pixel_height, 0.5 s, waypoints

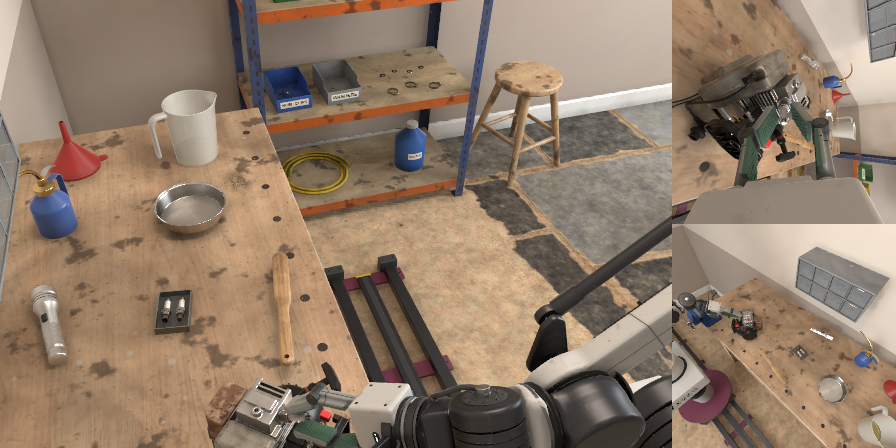R -46 682 432, -80 47 38, -31 -85 42, 20. Camera 863, 0 65 76, 100 0 0

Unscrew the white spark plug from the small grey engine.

R300416180500501500481
